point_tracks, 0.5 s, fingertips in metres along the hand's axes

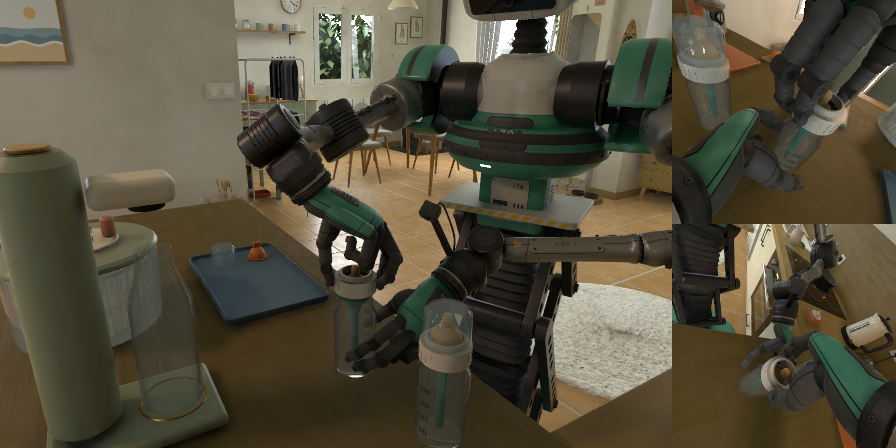R 27 73 646, 1 95 32, 100 0 -3, 51, tips 15 13 125, 24 79 125, 6 79 125, -10 42 56, -22 41 51. L 40 166 678, -76 52 40, 23 -35 91, 79, tips 15 1 124, 24 -93 126, 6 -94 125, -10 -40 66, -21 -39 59. Base. Camera 429, -1 -95 -32
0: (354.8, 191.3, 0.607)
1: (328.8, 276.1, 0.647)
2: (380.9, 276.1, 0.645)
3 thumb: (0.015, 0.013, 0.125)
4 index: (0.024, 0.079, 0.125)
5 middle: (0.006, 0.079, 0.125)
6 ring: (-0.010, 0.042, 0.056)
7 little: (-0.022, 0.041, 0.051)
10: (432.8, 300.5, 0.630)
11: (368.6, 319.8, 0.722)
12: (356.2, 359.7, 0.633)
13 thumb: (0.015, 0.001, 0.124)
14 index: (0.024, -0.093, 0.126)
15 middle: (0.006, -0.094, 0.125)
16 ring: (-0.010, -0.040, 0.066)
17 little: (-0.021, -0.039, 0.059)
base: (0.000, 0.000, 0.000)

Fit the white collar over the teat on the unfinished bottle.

0: (354.6, 200.6, 0.612)
1: (334.0, 284.2, 0.651)
2: (375.2, 284.3, 0.650)
3 thumb: (0.018, 0.040, 0.120)
4 index: (0.023, 0.065, 0.123)
5 middle: (0.006, 0.066, 0.122)
6 ring: (-0.010, 0.043, 0.056)
7 little: (-0.022, 0.042, 0.051)
10: (432.8, 300.5, 0.630)
11: (368.6, 319.8, 0.722)
12: (356.3, 359.7, 0.633)
13 thumb: (0.015, 0.000, 0.124)
15 middle: (0.006, -0.093, 0.125)
